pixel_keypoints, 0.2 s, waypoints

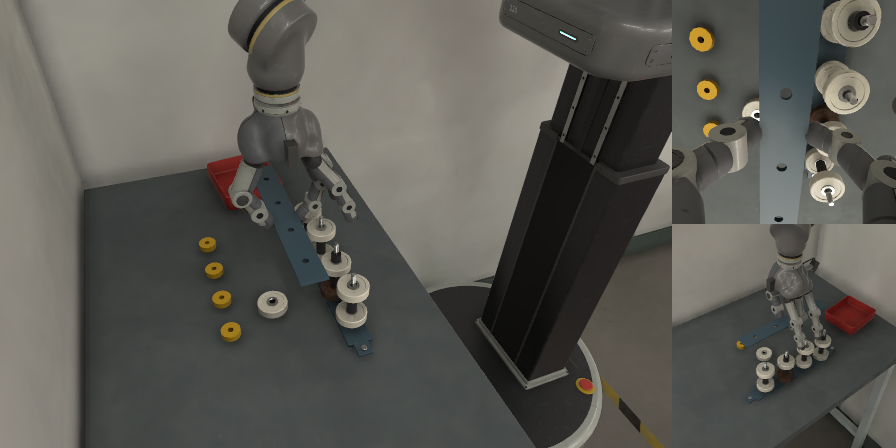R -79 -18 771, -2 77 64, 94 -21 28, 33, tips 0 -30 175, 30 95 176, 0 27 177, -30 96 176. Base. Camera 629, 2 -77 -63

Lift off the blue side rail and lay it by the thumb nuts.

R411397507406502509430494503t500524491i500500500m500465485r500500500 B500500500
